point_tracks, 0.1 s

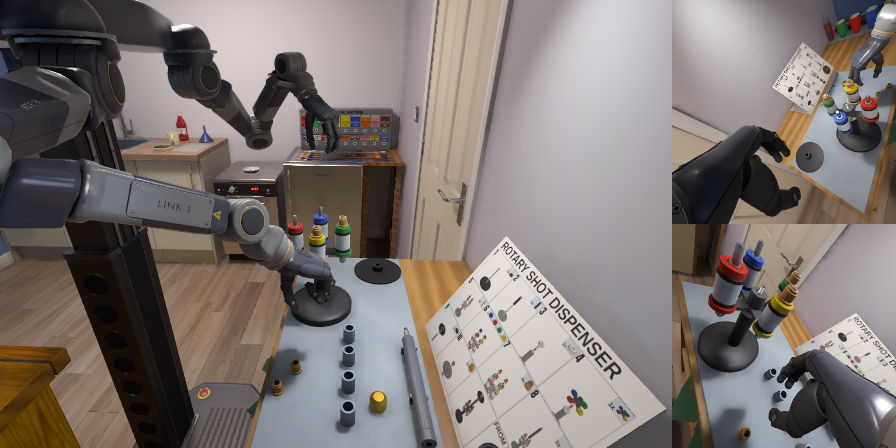R -57 150 655, 1 91 42, 82 -25 51, 36, tips 15 21 124, 24 72 126, 6 72 126, -10 40 66, -21 39 59. L -41 -215 933, 0 91 41, -80 -24 54, 44, tips 15 -17 124, 24 -76 125, 6 -76 125, -10 -40 66, -22 -39 59. Base. Camera 565, 0 -91 -42
0: (302.6, 245.6, 0.604)
1: (293.2, 304.8, 0.641)
2: (317.9, 294.5, 0.669)
3: (0.015, 0.021, 0.124)
4: (0.024, 0.072, 0.126)
5: (0.006, 0.072, 0.126)
6: (-0.010, 0.040, 0.066)
7: (-0.021, 0.039, 0.059)
10: (319.2, 99.9, 0.883)
11: (311.5, 144.4, 0.950)
12: (329.3, 147.1, 0.915)
13: (0.015, -0.017, 0.124)
14: (0.024, -0.076, 0.125)
15: (0.006, -0.076, 0.125)
16: (-0.010, -0.040, 0.066)
17: (-0.022, -0.039, 0.059)
base: (0.000, 0.000, 0.000)

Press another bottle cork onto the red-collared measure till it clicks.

0: (295.1, 274.1, 0.604)
1: (285.5, 331.8, 0.640)
2: (310.5, 320.8, 0.668)
5: (0.006, 0.071, 0.125)
10: (319.2, 99.9, 0.883)
11: (311.5, 144.4, 0.950)
12: (329.3, 147.1, 0.916)
17: (-0.021, -0.039, 0.058)
